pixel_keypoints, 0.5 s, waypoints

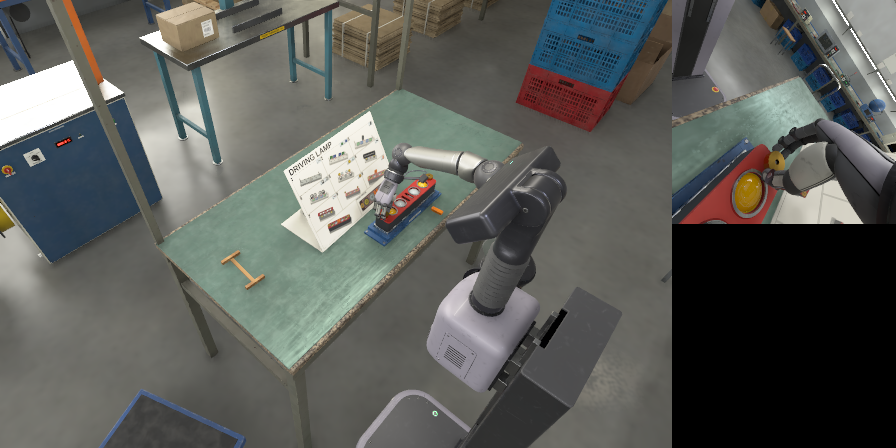R 157 -32 1420, -1 68 73, -59 59 -55, 22, tips 13 19 105, 20 53 106, 6 54 105, -8 34 55. Base. Camera 1915, 1 -68 -74

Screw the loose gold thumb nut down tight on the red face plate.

R551443501550480497545486505t501519495i499493498m499493497r500500496 B500500500
